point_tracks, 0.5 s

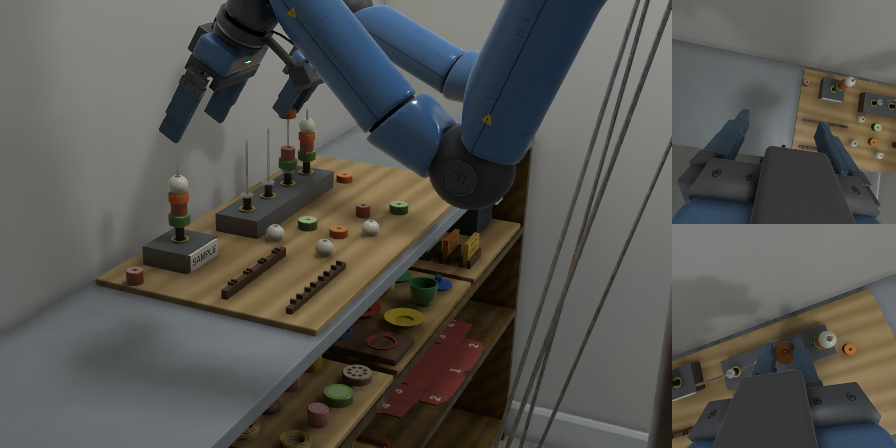R -85 -209 1806, -49 63 60, 58 -28 77, 28. L -176 -132 1280, -47 72 50, 42 -32 85, 94. Base. Camera 651, 2 -93 -36
0: (319.6, 55.2, 1.734)
1: (278.8, 107.5, 1.788)
2: (295.2, 102.2, 1.824)
10: (235.2, 40.1, 1.219)
11: (218.2, 107.9, 1.328)
12: (169.2, 128.8, 1.231)
base: (0.000, 0.000, 0.000)

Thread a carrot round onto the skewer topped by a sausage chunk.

0: (319.1, 84.6, 1.752)
1: (280.0, 135.0, 1.809)
2: (293.8, 130.1, 1.840)
10: (235.3, 40.1, 1.219)
11: (218.2, 107.9, 1.328)
12: (169.3, 128.8, 1.231)
